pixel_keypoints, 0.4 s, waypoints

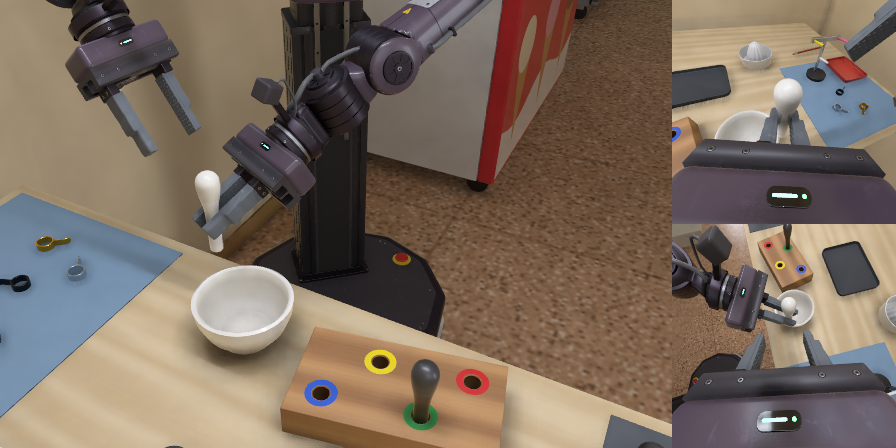R -193 -104 776, 50 85 15, -62 47 -63, 54. L -147 -2 783, -70 70 -13, -60 -48 64, 15. Camera 605, 0 -80 -61

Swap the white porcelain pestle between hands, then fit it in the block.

R275236504358353499308391499 L435384527357472532363484544
